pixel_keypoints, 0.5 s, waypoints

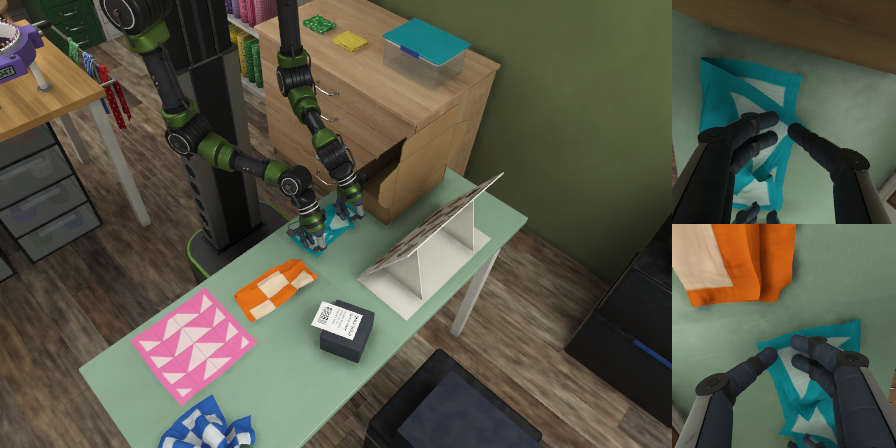R -72 66 1482, -3 64 77, -67 -58 46, 13, tips 0 -15 145, 12 15 147, -12 15 147. L 41 -23 1555, -2 64 77, 79 48 -38, 9, tips 0 12 144, 12 -14 146, -12 -13 146. Base. Camera 1204, 2 -64 -77

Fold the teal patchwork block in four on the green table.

R476494502480538501471526504t500500500i500500500m500500500 L514451502516494501507485503t500503501i500500500m500499501 B500500500
